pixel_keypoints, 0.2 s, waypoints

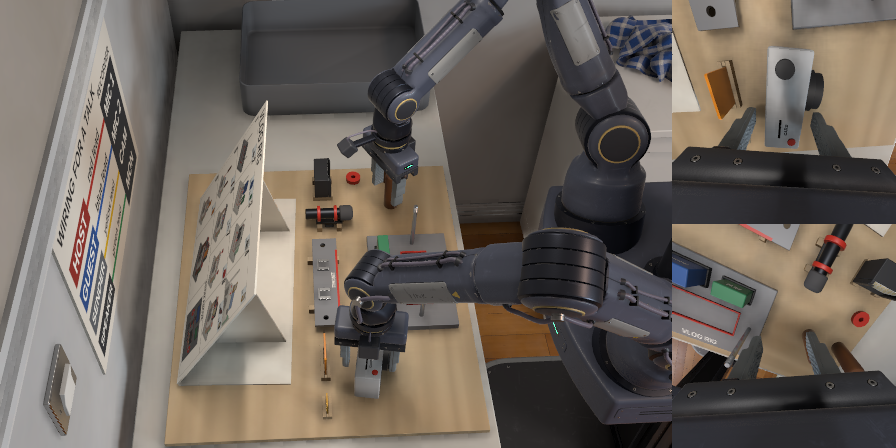R 95 -66 1537, 0 65 76, -53 -65 55, 52. L 55 225 1365, 0 64 76, 99 9 -8, 66. Base. Camera 1263, 0 -64 -77

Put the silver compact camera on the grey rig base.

R555340516567423519537397512 L536642501547705502518700499 B500500500
